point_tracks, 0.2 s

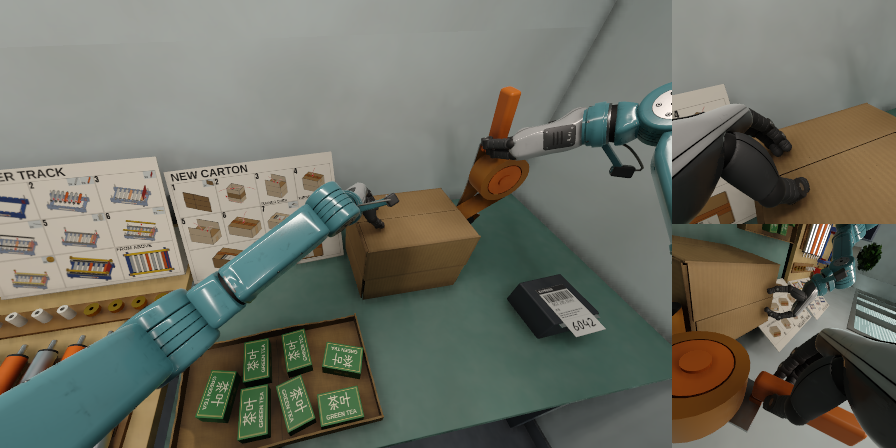R 324 -162 545, -16 -31 94, -96 29 -7, 16, tips 16 29 124, 21 60 125, 4 60 124. L 93 -19 631, 54 46 70, 19 75 -64, 41, tips 18 -20 124, 21 -75 125, 6 -78 124. Base. Head 0 44. Camera 633, 0 -72 -69
0: (550.4, 144.5, 0.432)
1: (504.5, 140.1, 0.546)
2: (488.1, 144.9, 0.544)
3: (0.016, 0.029, 0.124)
4: (0.021, 0.060, 0.125)
5: (0.004, 0.060, 0.124)
10: (348.7, 186.1, 0.547)
11: (378.7, 224.6, 0.612)
12: (371.4, 205.5, 0.651)
13: (0.018, -0.020, 0.124)
14: (0.021, -0.075, 0.125)
15: (0.006, -0.078, 0.124)
base: (0.000, 0.000, 0.000)
head: (0.000, 0.768)

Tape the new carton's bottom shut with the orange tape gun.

0: (549.0, 144.7, 0.433)
1: (498.0, 141.6, 0.546)
2: (488.8, 143.6, 0.544)
3: (0.012, 0.055, 0.114)
4: (0.020, 0.045, 0.119)
5: (0.004, 0.051, 0.120)
10: (347.9, 189.3, 0.555)
11: (377.5, 227.8, 0.618)
12: (370.1, 208.7, 0.658)
13: (0.015, -0.020, 0.124)
15: (0.004, -0.078, 0.125)
head: (0.001, 0.768)
